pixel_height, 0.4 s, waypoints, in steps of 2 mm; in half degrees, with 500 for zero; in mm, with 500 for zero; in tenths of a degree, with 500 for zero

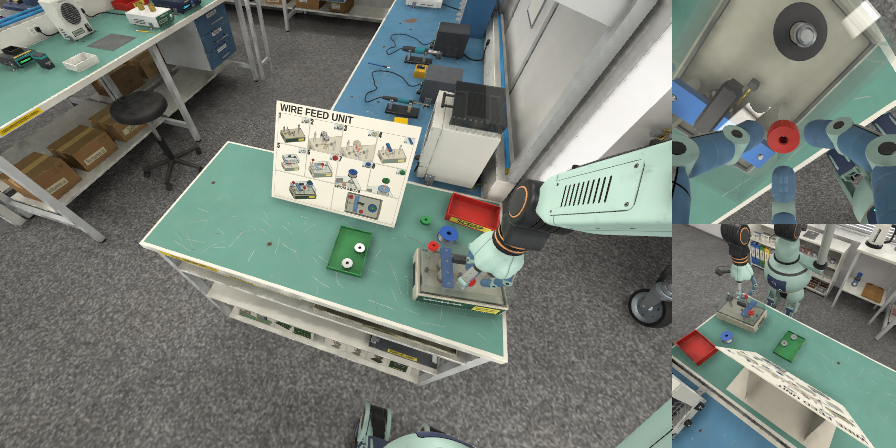R 310 569 256, 0 100 0, 1 0 -100, 33, tips 0 -25 147, 21 12 146, -21 12 147. Base. Camera 1525, 0 82 58, 100 0 0

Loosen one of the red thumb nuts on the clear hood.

R470279471500500500499t500500500i500500501m500500500
